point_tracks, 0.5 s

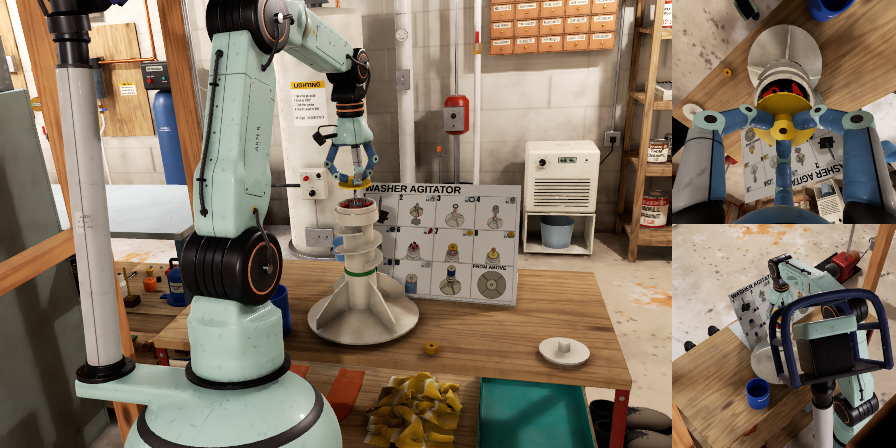R 41 -92 1274, 7 94 32, -16 -31 94, 23, tips 0 -20 132, 17 9 131, -17 9 131. Base. Camera 1409, -7 -94 -33
0: (350.3, 128.2, 1.235)
1: (355.4, 184.1, 1.254)
2: (351.8, 179.5, 1.294)
3: (0.000, -0.020, 0.132)
4: (0.017, 0.009, 0.131)
5: (-0.017, 0.009, 0.131)
base: (0.000, 0.000, 0.000)

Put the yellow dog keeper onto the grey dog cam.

0: (350.5, 133.7, 1.241)
1: (354.8, 188.6, 1.264)
2: (352.4, 185.7, 1.291)
3: (0.000, -0.017, 0.130)
4: (0.011, 0.006, 0.128)
5: (-0.011, 0.006, 0.128)
